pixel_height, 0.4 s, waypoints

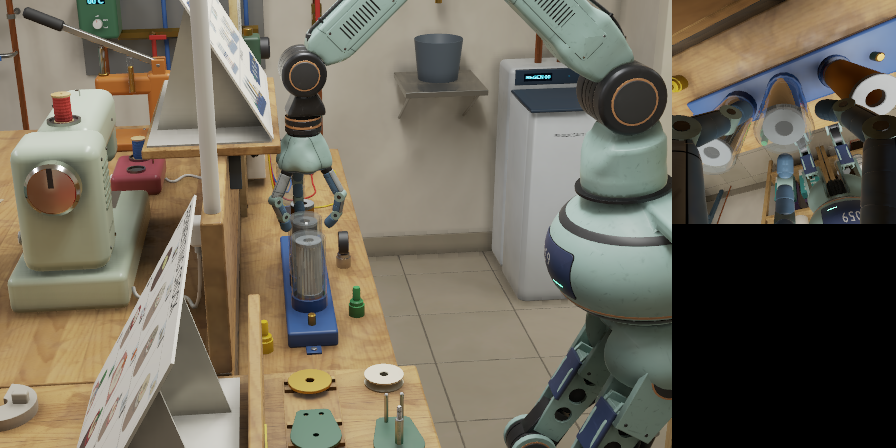R -62 624 1592, -1 100 0, 73 0 68, 66, tips 0 -41 146, 36 20 146, -35 22 146. Base. Camera 747, -1 37 93, 100 2 0

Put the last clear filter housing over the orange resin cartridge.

R304214128500477500501t500499500i500501500m498499500 B500500500
